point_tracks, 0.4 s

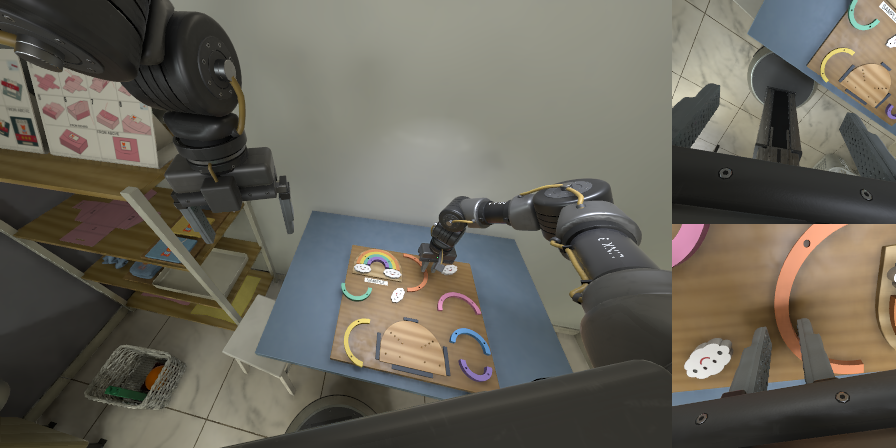R 345 167 838, 0 69 73, -99 -8 8, 25. L -133 8 344, 0 69 73, 99 -12 11, 110. Base. Camera 1605, 0 -69 -73
0: (438.0, 248.2, 0.751)
1: (433.6, 268.2, 0.837)
2: (421.1, 267.1, 0.840)
10: (219.4, 158.0, 0.257)
11: (291.3, 223.2, 0.352)
12: (204.1, 233.3, 0.337)
base: (0.000, 0.000, 0.000)

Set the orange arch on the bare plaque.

0: (435.6, 252.6, 0.770)
1: (431.6, 271.7, 0.855)
2: (419.4, 270.5, 0.859)
10: (219.5, 157.9, 0.258)
11: (291.3, 223.1, 0.352)
12: (204.2, 233.1, 0.337)
